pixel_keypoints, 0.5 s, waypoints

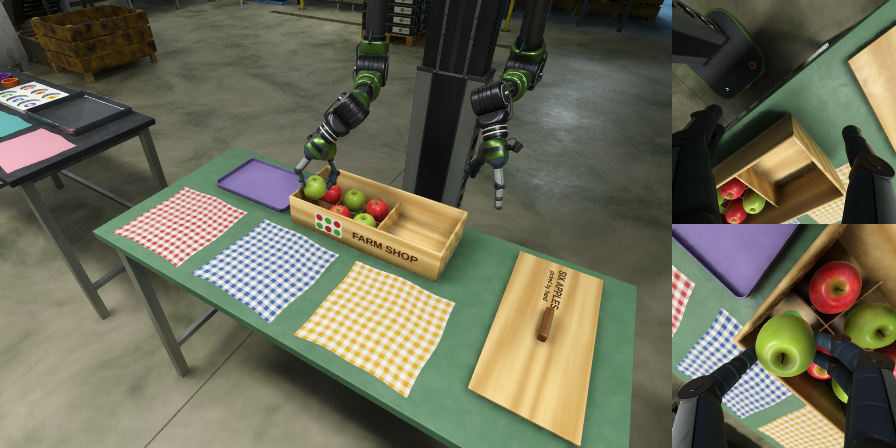R -60 -119 1147, -15 78 60, 94 -6 32, 57, tips 0 -36 145, 12 39 146, -12 37 147. L 405 -98 1077, 1 77 64, 24 62 -75, 126, tips 0 75 145, 12 -74 147, -12 -74 147. Base. Camera 772, 0 -77 -64

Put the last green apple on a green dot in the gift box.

R485410534470463533489462529t500513497i500488498m500489498 L656387500 B500500500
